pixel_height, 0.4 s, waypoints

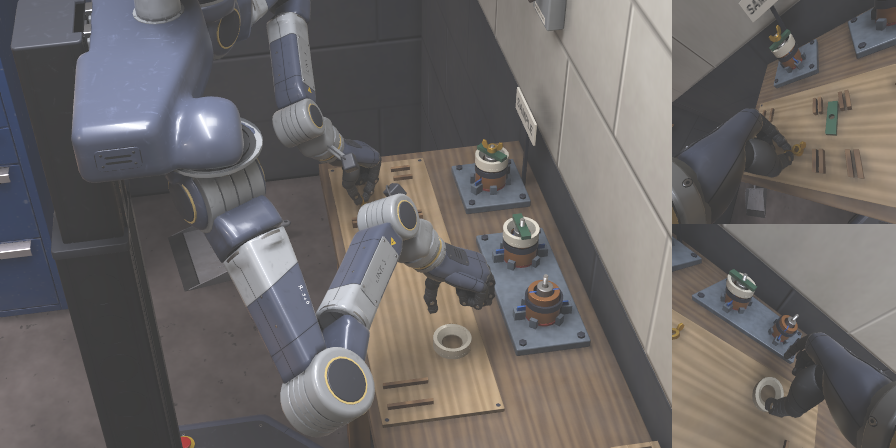R 138 1221 1249, 0 100 5, 99 -1 15, 47, tips 16 4 124, 15 90 125, 6 43 74, -10 40 66, -22 39 59. L -11 1273 1584, 0 100 0, -80 0 -60, 0, tips 15 -39 124, 16 -54 125, 6 -43 71, -10 -40 63, -21 -39 57. Base. Camera 1299, -3 64 76, 100 5 0

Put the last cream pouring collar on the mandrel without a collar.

R452323048500500500499t500500500i500500500m500500500r500500500l500500501 L376165105499501499500t501494498i501506498m500500495r500500496l500499497 B500500500
